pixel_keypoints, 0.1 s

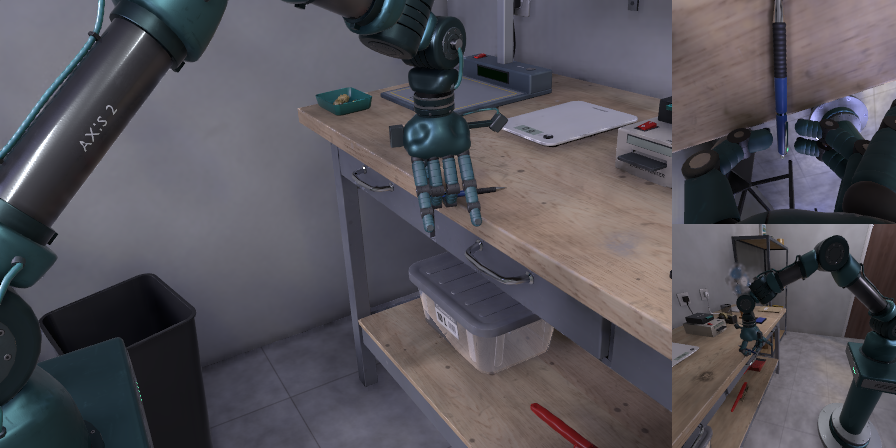R 162 -38 1018, 11 89 45, 7 44 -89, 20, tips 0 -21 128, 35 102 130, 12 18 130, -12 18 130, -35 103 129. Camera 1280, -11 -89 -44

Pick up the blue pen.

R597360499598458498602472507t500505500i500501500m500495500r500495500l500500500
